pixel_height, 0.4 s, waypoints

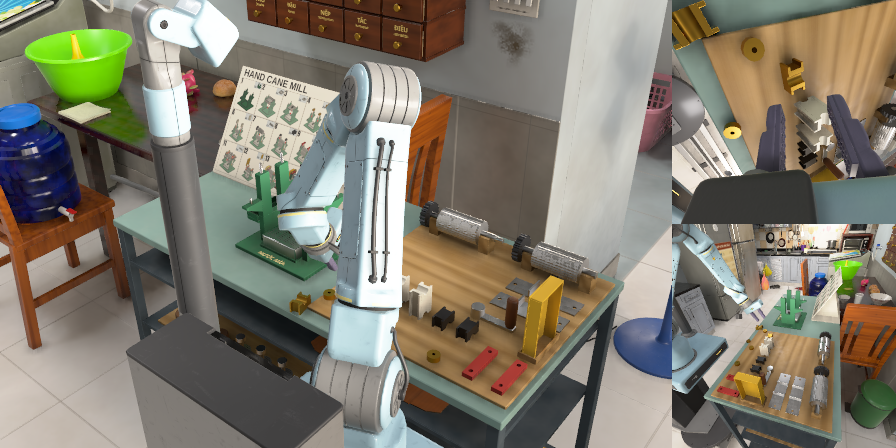R -28 836 1236, 26 87 42, 47 -50 73, 34. Base. Camera 955, -1 52 86, 100 3 0

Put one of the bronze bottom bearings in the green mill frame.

R313281088489432453500 B500500500
